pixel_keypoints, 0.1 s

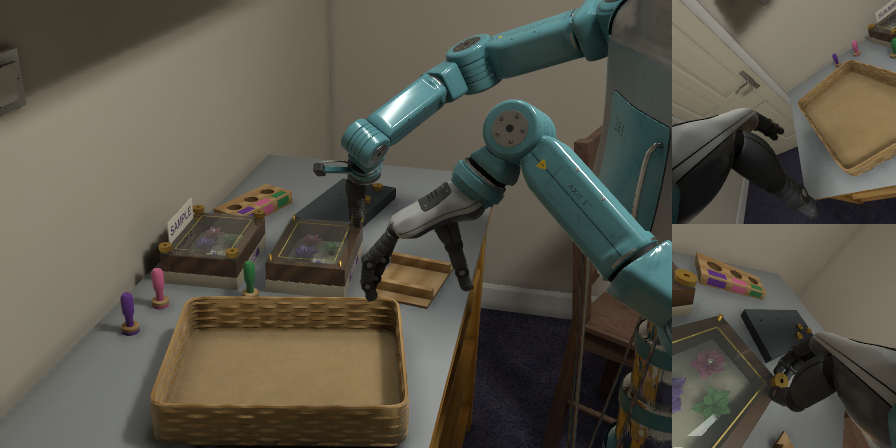R 42 -12 1663, 1 91 41, 3 -41 91, 16, tips 15 32 123, 24 63 125, 7 64 125. L 101 74 1009, 1 91 42, 100 -4 7, 96, tips 15 12 123, 21 -106 124, 4 -106 125. Base. Camera 1547, -1 -91 -42

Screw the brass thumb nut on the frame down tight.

R520407500518492505523487495t502518493i498491497m499489495 L585453500627585500534591500 B500500500
